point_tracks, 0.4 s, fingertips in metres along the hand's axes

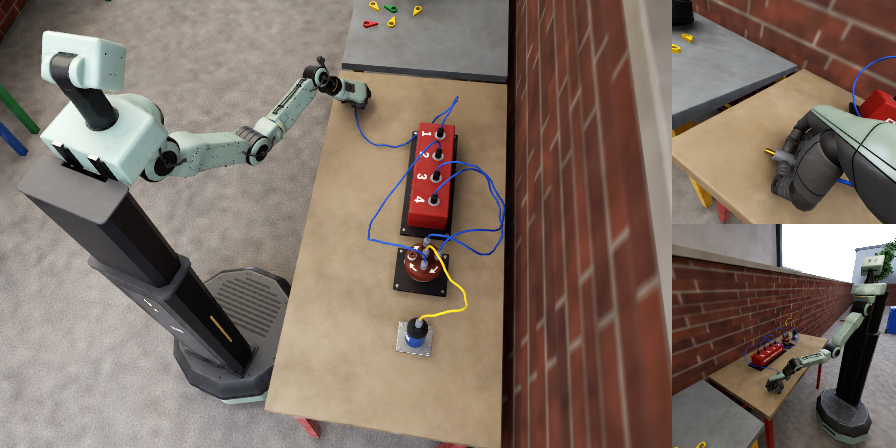R 72 -461 1944, 7 23 97, 100 -4 -7, 3, tips 22 39 127, 25 70 129, 8 52 87, -13 49 77. Base. Camera 2345, -6 -48 -88
0: (352.9, 84.8, 1.827)
1: (351.1, 100.7, 1.944)
2: (357.2, 100.4, 1.943)
3 thumb: (0.022, 0.039, 0.127)
4 index: (0.025, 0.070, 0.129)
5 middle: (0.008, 0.052, 0.087)
6 ring: (-0.013, 0.049, 0.077)
base: (0.000, 0.000, 0.000)

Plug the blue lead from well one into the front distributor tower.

0: (352.8, 78.1, 1.795)
1: (351.4, 94.6, 1.912)
2: (356.8, 94.3, 1.911)
3 thumb: (0.024, 0.054, 0.122)
4 index: (0.027, 0.056, 0.123)
5 middle: (0.008, 0.052, 0.081)
6 ring: (-0.013, 0.049, 0.072)
